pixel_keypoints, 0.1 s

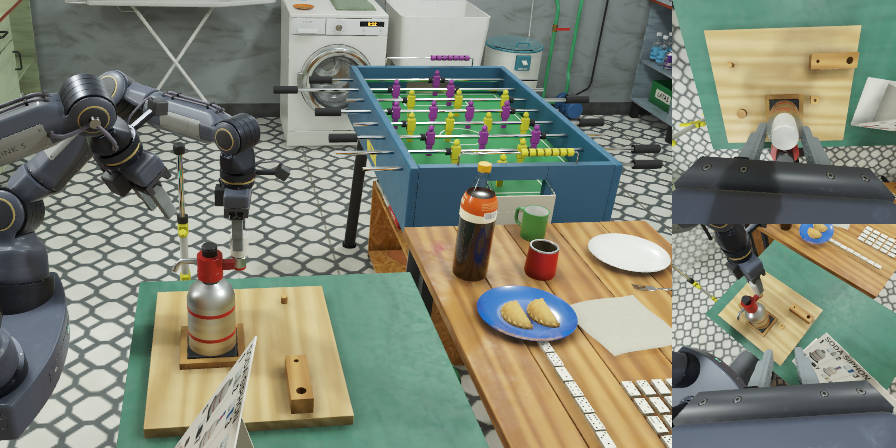R -282 -29 1238, 28 61 75, 78 32 -55, 30. L -196 29 1562, -4 89 46, 3 46 -89, 48. Base. Camera 1041, 5 -89 -46

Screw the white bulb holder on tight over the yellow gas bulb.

R289396500 L402439499408531502396509497 B500500500
